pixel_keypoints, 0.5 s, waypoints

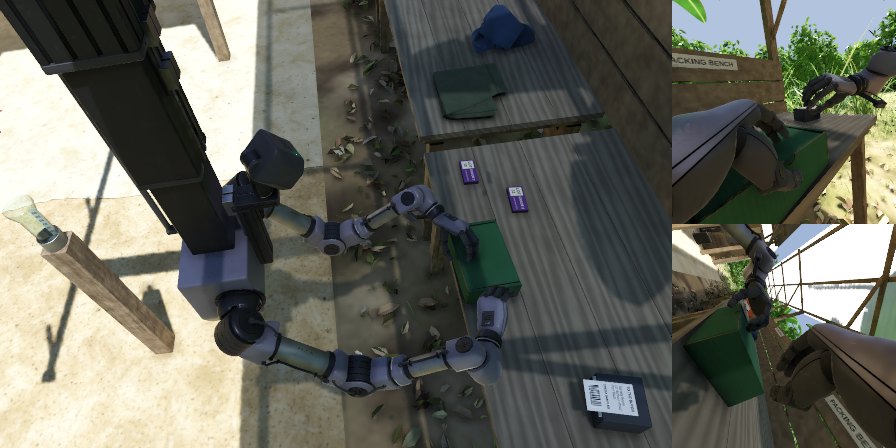R 452 212 1308, 68 -18 71, -26 -97 -1, 21, tips 15 28 124, 22 65 125, 5 65 125, -12 65 121, -32 66 109. L 374 98 1445, 23 96 14, -73 7 68, 51, tips 17 -17 124, 24 -83 125, 5 -82 125, -14 -80 122, -35 -80 109. Base. Camera 1346, -11 -58 -81

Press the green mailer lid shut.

R642634501663622501660605501t500499500i500501500m500500500r500500500l500500500 L613492504609549506633548502t500500500i500500500m500500500r501506500l500502500 B500500500
